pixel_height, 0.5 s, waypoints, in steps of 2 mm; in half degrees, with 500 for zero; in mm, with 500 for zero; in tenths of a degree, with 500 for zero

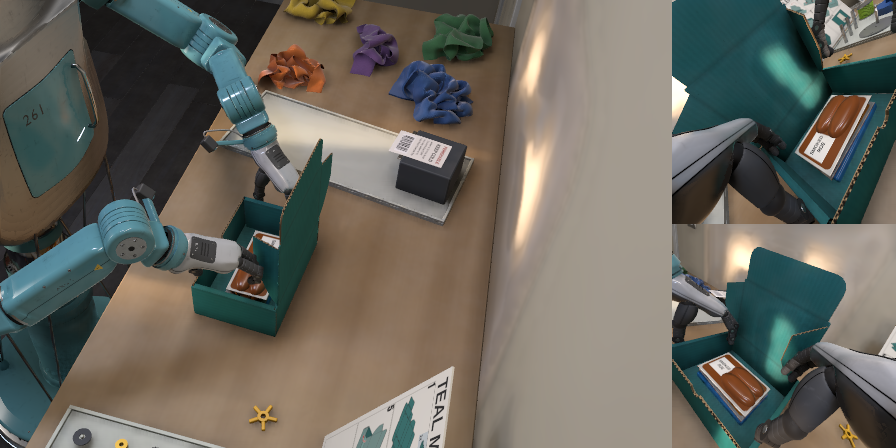R -119 900 748, 7 93 35, 100 -6 -4, 74, tips 15 2 124, 21 92 125, 4 91 125. L -41 955 943, 0 100 -6, -79 4 61, 83, tips 14 2 124, 21 -96 125, 4 -96 125. Base. Camera 1883, 5 72 69, 100 -7 0

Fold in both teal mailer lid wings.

R225292467479476497505t500498500i500504500m500502500 L277206470500500500502t502502500i500499500m500500500 B499500500
